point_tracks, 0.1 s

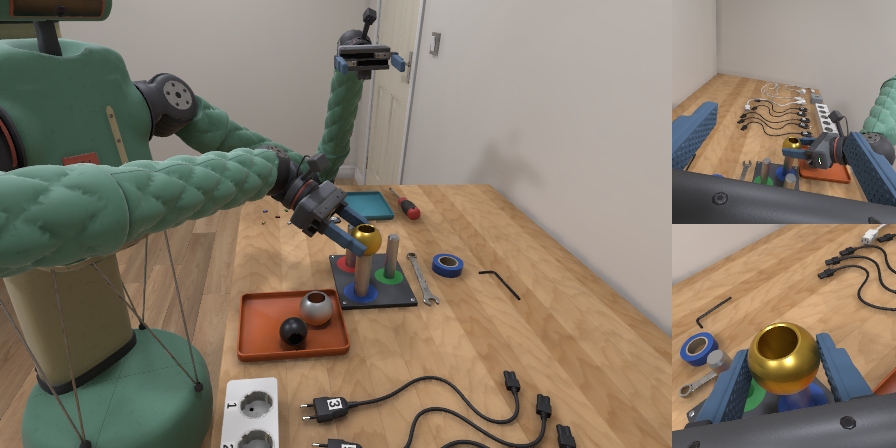R 50 27 730, 81 58 -9, -39 42 -82, 55. L 77 -326 884, 15 53 -84, -99 8 -12, 110. Camera 481, 5 -88 -46
0: (307.7, 198.5, 0.741)
1: (370.9, 229.5, 0.761)
2: (356.2, 249.2, 0.699)
10: (360.5, 54.6, 0.984)
11: (341.2, 67.1, 0.876)
12: (402.4, 64.7, 0.892)

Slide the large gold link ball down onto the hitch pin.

0: (307.7, 206.0, 0.748)
1: (369.4, 237.6, 0.764)
2: (356.9, 255.0, 0.710)
10: (360.5, 54.6, 0.984)
11: (341.1, 67.2, 0.876)
12: (402.4, 64.7, 0.892)
